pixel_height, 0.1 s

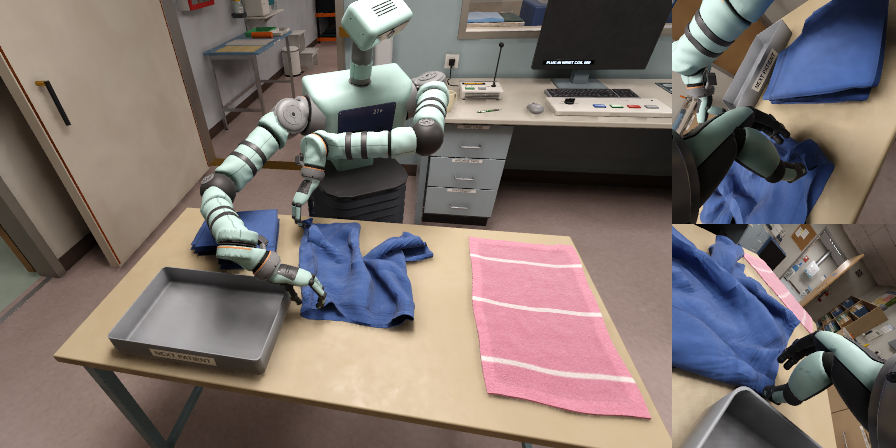R -90 613 536, 19 98 -4, 96 -20 -22, 36, tips 13 15 104, 18 63 105, 3 63 105. L -113 601 832, 10 99 2, 51 -7 86, 40, tips 13 -13 104, 18 -65 105, 3 -66 105. Base. Camera 653, -3 60 80, 100 5 0

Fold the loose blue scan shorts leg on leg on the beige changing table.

R306292063500500502499t500499500i500501500m500500500 L305212071502500502499t500500500i499500500m500500500 B500500500
